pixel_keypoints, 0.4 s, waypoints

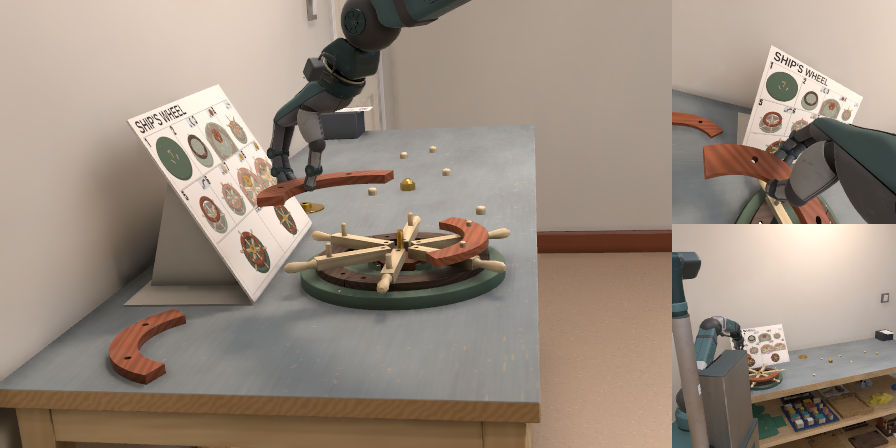R -51 -61 1218, -4 99 15, -67 -14 73, 28, tips 14 25 124, 24 68 125, 6 68 125. Base. Camera 417, -7 -97 -25

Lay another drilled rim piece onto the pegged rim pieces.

R471301514477436518460432509t504523493i498488497m499490496 B500500500
